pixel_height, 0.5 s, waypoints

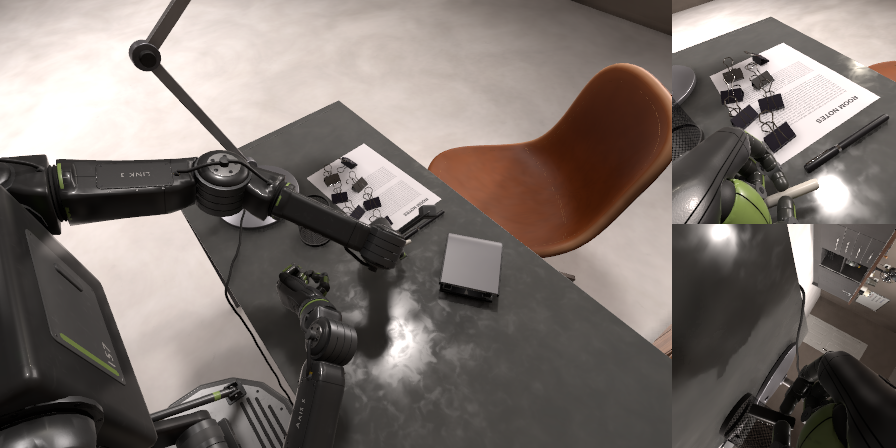R -98 700 437, 25 34 91, -96 20 19, 1, tips 18 34 107, 19 55 108, 6 45 64, -10 42 57, -22 41 52. L 87 748 521, 39 91 11, 42 -8 -90, 0, tips 18 -35 106, 19 -54 108, 7 -45 63, -10 -43 57, -22 -42 51. Camera 774, -5 78 62, 100 7 0

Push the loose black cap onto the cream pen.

R311299093527476444499t500504498i501495498m500500500r500499501l500499500 L395263060465480481500t500497499i501504498m500500500r500500500l501501501
